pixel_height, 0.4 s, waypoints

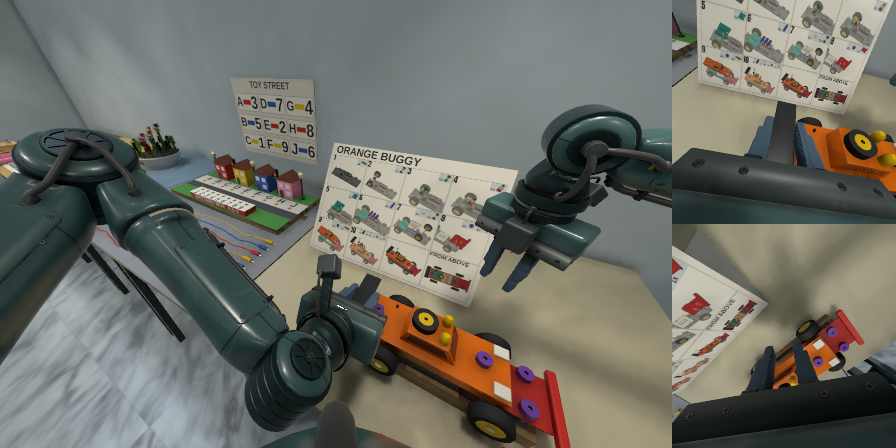R 258 270 244, 0 100 1, 52 1 -86, 25. L 48 325 249, 43 45 78, 87 0 -49, 29. Base. Head 0 35. Camera 433, 0 57 82, 100 0 0

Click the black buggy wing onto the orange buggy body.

R498274163 L362294107501500500515 E501500
